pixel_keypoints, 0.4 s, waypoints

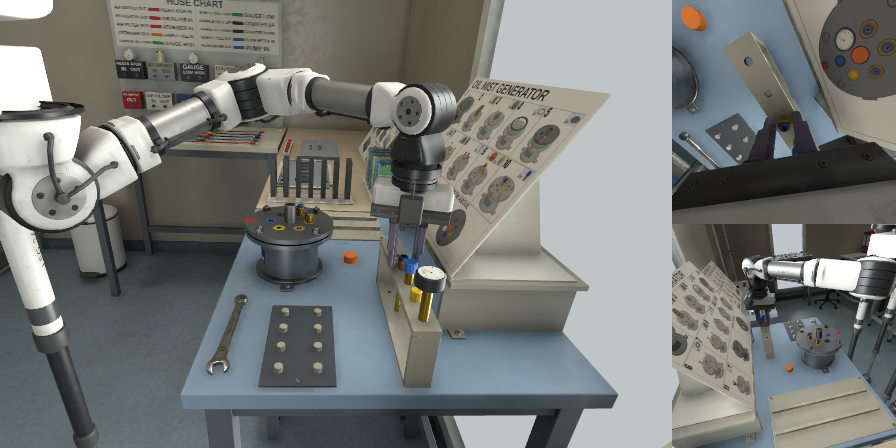R 105 54 586, -5 91 40, 97 13 -18, 24. Camera 1237, 5 -92 -40

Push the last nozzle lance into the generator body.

R576441500560550496573552503
